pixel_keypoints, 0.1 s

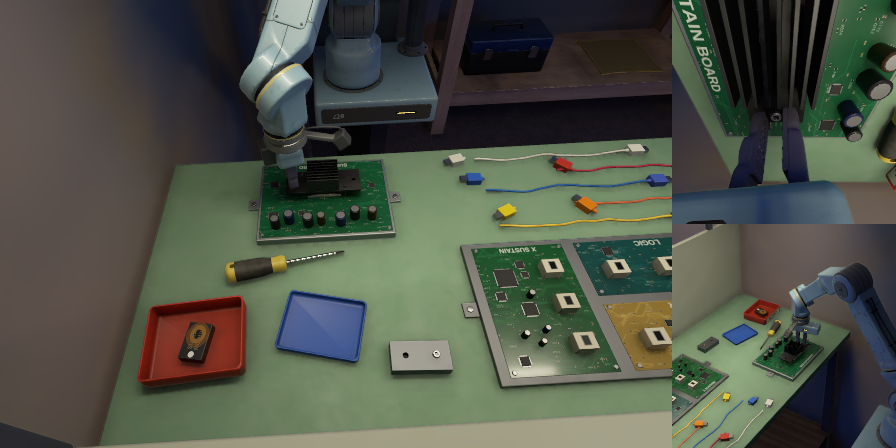R -78 -80 715, 3 61 79, 29 75 -59, 15. Camera 570, -3 -61 -79

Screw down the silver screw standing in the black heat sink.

R449351501452424498464438505
